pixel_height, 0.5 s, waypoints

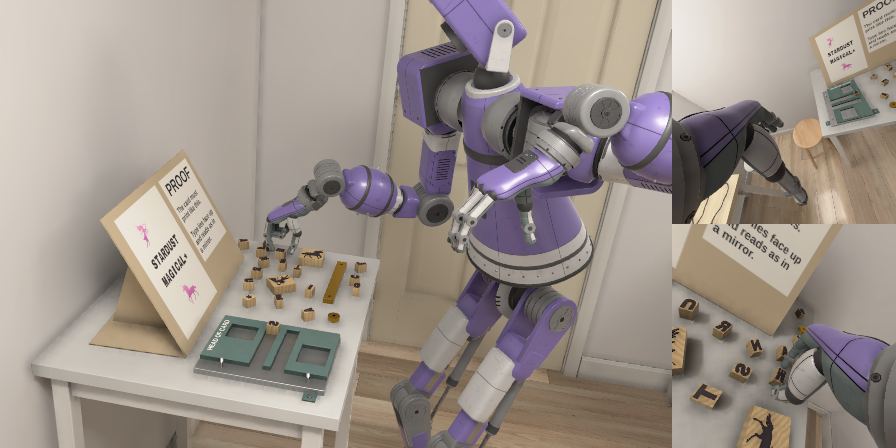R -79 719 1461, 0 100 0, -97 0 23, 18, tips 15 24 124, 15 70 125, 7 43 74, -10 40 66. L 258 384 863, 0 100 0, 98 0 20, 96, tips 15 12 123, 21 -106 124, 4 -106 125, -13 -107 122. Base. Camera 747, 3 40 91, 100 -8 0

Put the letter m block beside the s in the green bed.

R280248025500500500491t500505500i500492500m500500500r500500499 L492236363i500500500m500500500 B500500500
